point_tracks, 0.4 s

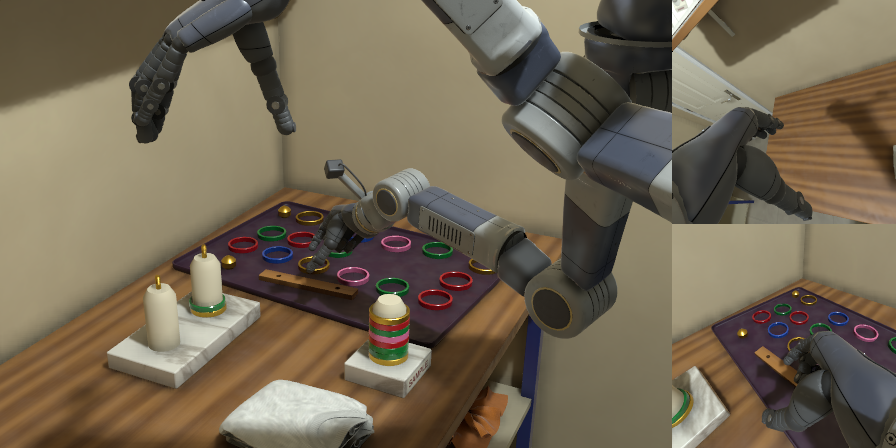R -38 52 1435, -61 72 32, 1 -40 92, 44, tips 15 6 125, 14 87 125, 6 44 74, -10 40 66, -22 39 59. L -104 -90 744, 1 92 40, 100 -1 1, 96, tips 15 12 123, 21 -106 124, 4 -106 125, -13 -107 122, -28 -104 102. Base. Camera 721, -1 -92 -40
0: (356.3, 201.8, 1.397)
1: (312.0, 261.6, 1.405)
2: (313.2, 245.3, 1.464)
3: (0.015, 0.006, 0.125)
4: (0.014, 0.087, 0.125)
5: (0.006, 0.044, 0.074)
6: (-0.010, 0.040, 0.066)
7: (-0.022, 0.039, 0.059)
10: (208.4, -18.4, 0.697)
11: (283.2, 120.7, 0.745)
12: (152.0, 122.4, 0.744)
13: (0.015, 0.012, 0.123)
14: (0.021, -0.106, 0.124)
15: (0.004, -0.106, 0.125)
16: (-0.013, -0.107, 0.122)
17: (-0.028, -0.104, 0.102)
base: (0.000, 0.000, 0.000)

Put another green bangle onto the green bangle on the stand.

0: (415.0, 205.2, 1.419)
1: (369.5, 262.3, 1.433)
2: (371.4, 246.5, 1.492)
4: (0.015, 0.087, 0.125)
6: (-0.010, 0.041, 0.065)
7: (-0.021, 0.039, 0.059)
10: (208.7, -18.5, 0.696)
11: (283.5, 120.7, 0.745)
12: (152.2, 122.3, 0.743)
